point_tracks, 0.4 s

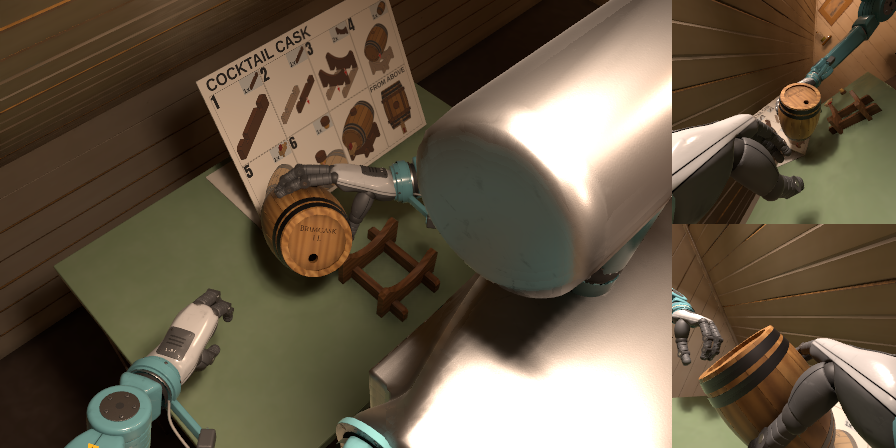R -37 -6 999, -72 65 27, -69 -60 -40, 96, tips 14 -17 120, 21 114 118, 3 114 121. L -164 150 897, 15 14 98, -25 96 -10, 33, tips 15 -23 125, 21 -71 125, 4 -71 126. Base. Camera 1705, 1 -60 -80
0: (367.6, 166.8, 0.967)
1: (336.8, 241.2, 1.022)
2: (283.6, 195.5, 0.976)
3: (0.014, -0.017, 0.120)
4: (0.021, 0.114, 0.118)
5: (0.003, 0.114, 0.121)
10: (184.3, 333.8, 0.779)
11: (211.5, 350.7, 0.894)
12: (222.1, 312.9, 0.899)
13: (0.015, -0.023, 0.125)
14: (0.021, -0.071, 0.125)
15: (0.004, -0.071, 0.126)
base: (0.000, 0.000, 0.000)

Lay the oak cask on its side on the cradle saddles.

0: (394.9, 159.9, 0.951)
1: (366.8, 229.8, 1.027)
2: (313.5, 199.8, 0.958)
3: (0.017, 0.031, 0.123)
4: (0.020, 0.084, 0.124)
5: (0.004, 0.090, 0.124)
10: (184.5, 333.9, 0.779)
11: (211.6, 350.6, 0.894)
12: (222.1, 313.1, 0.899)
13: (0.016, -0.023, 0.125)
